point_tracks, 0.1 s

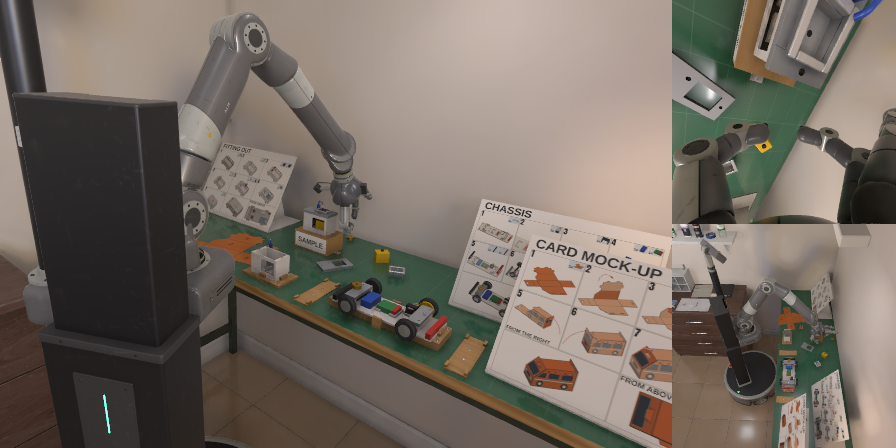R 54 -5 1330, 17 76 63, 26 -65 71, 33, tips 0 -29 158, 30 124 157, 0 27 160, -30 124 157. Base. Camera 539, 7 -94 -33
0: (345.9, 191.5, 1.255)
1: (349.8, 226.7, 1.312)
2: (353.6, 216.2, 1.349)
3: (0.000, -0.029, 0.158)
4: (0.030, 0.124, 0.157)
5: (0.000, 0.027, 0.160)
6: (-0.030, 0.124, 0.157)
base: (0.000, 0.000, 0.000)

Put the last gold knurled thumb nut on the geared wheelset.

0: (347.4, 190.1, 1.284)
1: (352.0, 224.9, 1.337)
2: (350.8, 215.3, 1.378)
3: (0.000, -0.030, 0.158)
4: (0.030, 0.124, 0.158)
